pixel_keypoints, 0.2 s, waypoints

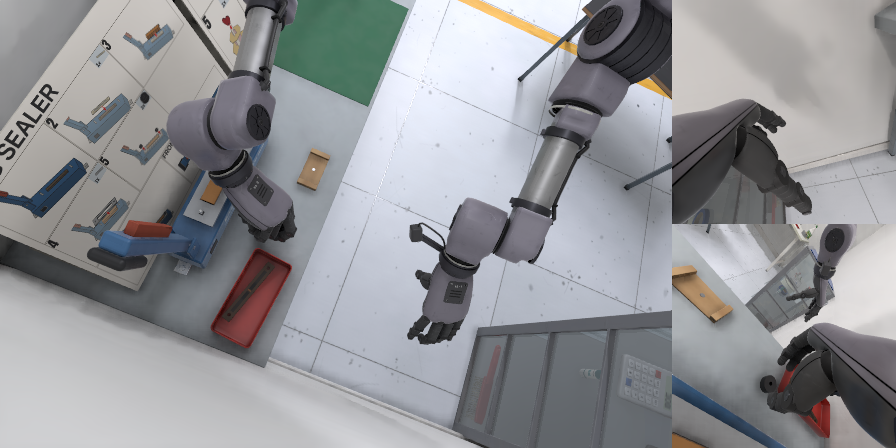R -128 1 742, -26 51 82, 92 39 5, 42, tips 15 18 125, 23 75 126, 5 75 125, -11 40 66, -27 38 59. L 157 153 807, -18 27 95, 10 -95 29, 96, tips 15 12 123, 26 -105 124, 5 -106 125, -16 -106 122, -40 -102 103. Base. Camera 774, 18 -27 -95

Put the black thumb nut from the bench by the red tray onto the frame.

R425481513410503531438520531t501505500i500494500m500495500r500500500l500500501 L607608499 B500500500
